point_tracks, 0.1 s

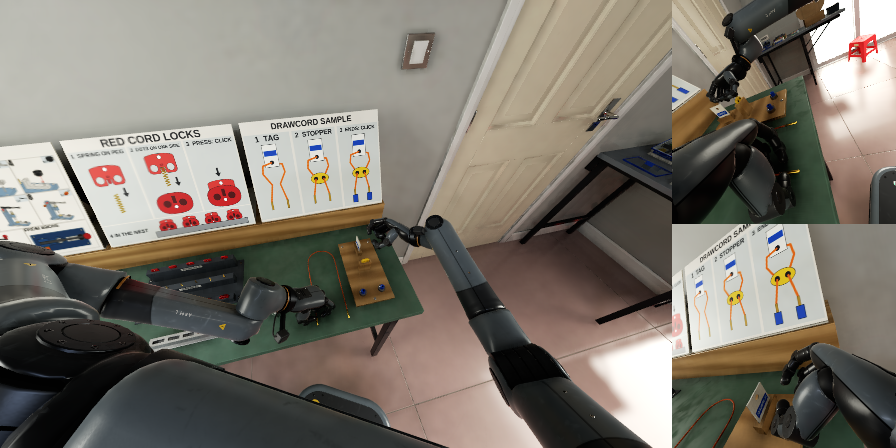R 116 50 758, -82 48 30, -19 -74 65, 9, tips 17 28 108, 26 64 109, 6 44 75, -13 40 66. L -52 266 641, 11 75 65, -82 43 -37, 5, tips 18 -32 107, 25 -61 109, 6 -44 75, -13 -40 67. Base. Head 15 49. Camera 1455, 0 -66 -75
0: (401.5, 220.6, 0.722)
1: (370.4, 241.2, 0.749)
2: (367.9, 234.5, 0.768)
3: (0.017, 0.028, 0.108)
4: (0.026, 0.064, 0.109)
5: (0.006, 0.044, 0.075)
6: (-0.013, 0.040, 0.066)
10: (309.3, 292.9, 0.563)
11: (313.2, 318.5, 0.637)
12: (320.5, 313.4, 0.646)
13: (0.018, -0.032, 0.107)
14: (0.025, -0.061, 0.109)
15: (0.006, -0.044, 0.075)
16: (-0.013, -0.040, 0.067)
base: (0.000, 0.000, 0.000)
head: (0.260, 0.850)

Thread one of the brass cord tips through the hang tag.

0: (401.5, 220.6, 0.723)
1: (370.4, 241.1, 0.749)
2: (367.9, 234.5, 0.768)
4: (0.026, 0.065, 0.109)
5: (0.006, 0.044, 0.074)
10: (309.5, 293.4, 0.566)
11: (313.2, 318.9, 0.640)
12: (320.6, 313.8, 0.649)
13: (0.018, -0.031, 0.108)
14: (0.025, -0.062, 0.109)
